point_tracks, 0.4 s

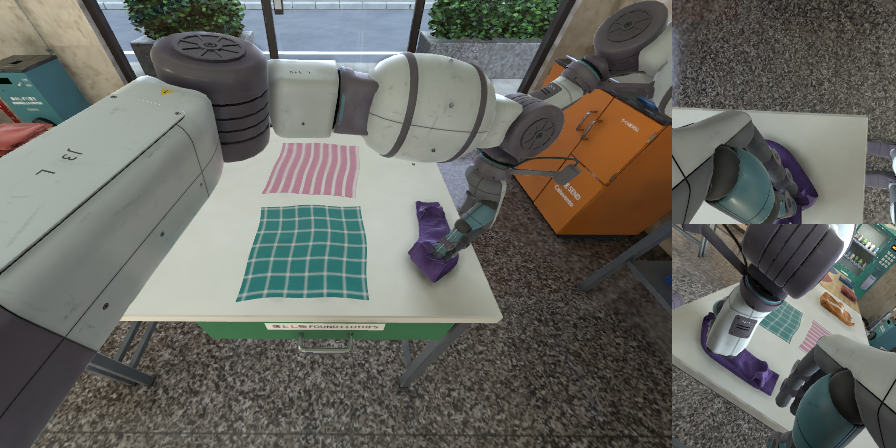R 379 -142 586, 0 67 74, -100 2 -2, 31, tips 21 32 153, 30 83 155, 6 84 154. L 218 54 526, -65 75 14, -49 -28 -83, 0, tips 20 -47 154, 30 -64 155, 6 -62 153. Base. Head 0 48. Camera 1277, 0 -67 -74
0: (532.9, 106.9, 0.496)
1: (513.5, 159.9, 0.586)
2: (491.3, 160.2, 0.585)
3: (0.021, 0.032, 0.153)
4: (0.030, 0.083, 0.155)
5: (0.006, 0.084, 0.154)
10: (485.5, 204.7, 0.509)
11: (441.7, 248.7, 0.517)
12: (443.2, 250.5, 0.534)
13: (0.020, -0.047, 0.154)
14: (0.030, -0.064, 0.155)
15: (0.006, -0.062, 0.153)
base: (0.000, 0.000, 0.000)
head: (0.003, 0.838)

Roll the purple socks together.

0: (533.0, 107.0, 0.496)
1: (513.6, 160.0, 0.586)
2: (491.4, 160.2, 0.585)
4: (0.030, 0.084, 0.154)
10: (485.3, 205.5, 0.514)
11: (441.8, 248.7, 0.520)
12: (443.1, 250.7, 0.537)
13: (0.026, -0.083, 0.138)
14: (0.028, -0.040, 0.145)
15: (0.007, -0.053, 0.148)
